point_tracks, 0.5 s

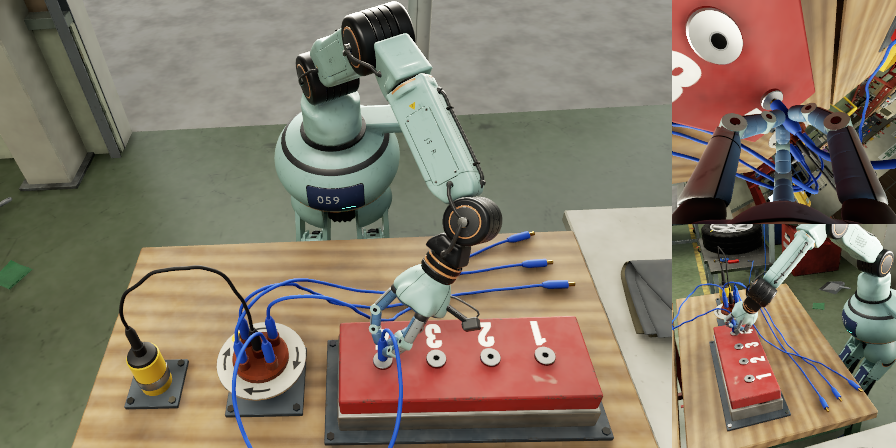R 85 198 963, -48 81 34, -72 -15 -67, 8, tips 0 -7 143, 13 7 145, -13 6 145. Base. Camera 960, -7 -72 -69
0: (425.3, 287.0, 0.922)
1: (392.0, 343.0, 0.972)
2: (380.7, 342.8, 0.953)
3: (0.000, -0.007, 0.143)
4: (0.013, 0.007, 0.145)
5: (-0.013, 0.006, 0.145)
base: (0.000, 0.000, 0.000)

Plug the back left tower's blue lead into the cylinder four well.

0: (425.0, 289.0, 0.925)
1: (390.3, 344.6, 0.973)
2: (382.3, 344.5, 0.959)
3: (0.000, -0.004, 0.141)
4: (-0.007, 0.000, 0.133)
5: (0.006, 0.000, 0.135)
